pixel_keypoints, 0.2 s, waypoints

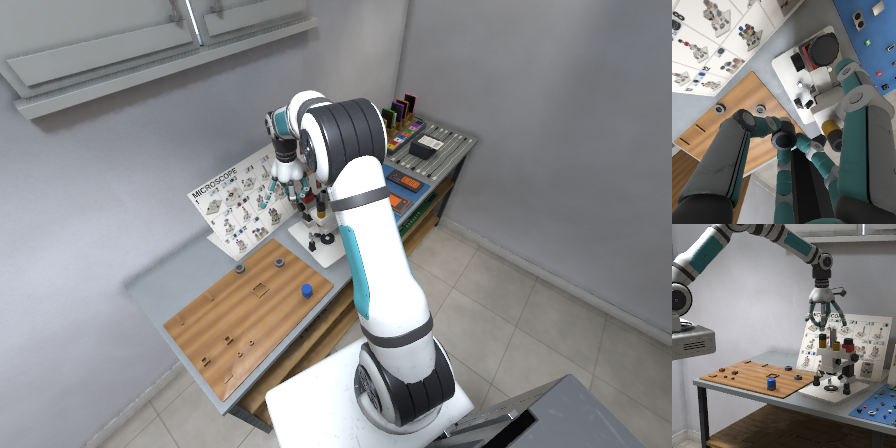R -144 -95 921, -1 65 76, 74 51 -43, 24, tips 0 -19 146, 89 -29 145, 12 16 146, -12 17 146, -95 -31 143. Base. Camera 904, 0 -66 -75

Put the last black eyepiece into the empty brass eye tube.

R464397481465441480471447486t500519488i501500500m489484489r510486491l495499496 B500500500
